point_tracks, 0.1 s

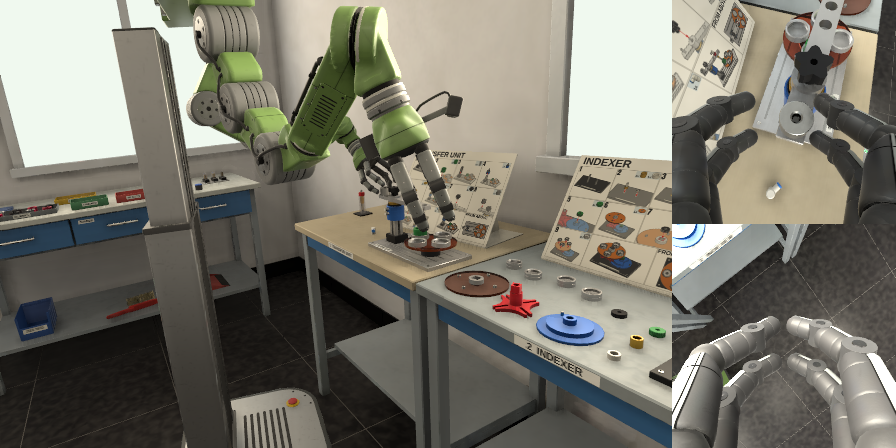R 133 -13 608, 41 91 10, -15 17 -97, 4, tips 18 -10 147, 18 10 147, -18 10 147, -18 -10 147. L 161 -129 1455, 54 78 -32, -73 24 -64, 47, tips 19 31 147, 18 -32 147, -18 -32 147, -18 32 147. Base. Camera 455, -8 -96 -26
0: (398.1, 132.0, 0.596)
1: (432.0, 212.2, 0.619)
2: (433.1, 214.9, 0.596)
3: (0.018, -0.010, 0.147)
4: (0.018, 0.010, 0.147)
5: (-0.018, 0.010, 0.147)
6: (-0.018, -0.010, 0.147)
10: (363.5, 156.9, 1.493)
11: (377.3, 185.6, 1.433)
12: (390.8, 181.8, 1.476)
13: (0.019, 0.031, 0.147)
14: (0.018, -0.032, 0.147)
15: (-0.018, -0.032, 0.147)
16: (-0.018, 0.032, 0.147)
base: (0.000, 0.000, 0.000)

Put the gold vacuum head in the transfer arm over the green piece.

0: (398.0, 131.7, 0.596)
1: (431.9, 211.8, 0.620)
2: (433.0, 214.5, 0.596)
3: (0.018, -0.010, 0.146)
4: (0.018, 0.010, 0.146)
5: (-0.018, 0.010, 0.146)
10: (358.0, 156.4, 1.539)
11: (373.7, 183.3, 1.480)
12: (385.5, 179.5, 1.528)
13: (0.019, 0.032, 0.147)
15: (-0.018, -0.031, 0.147)
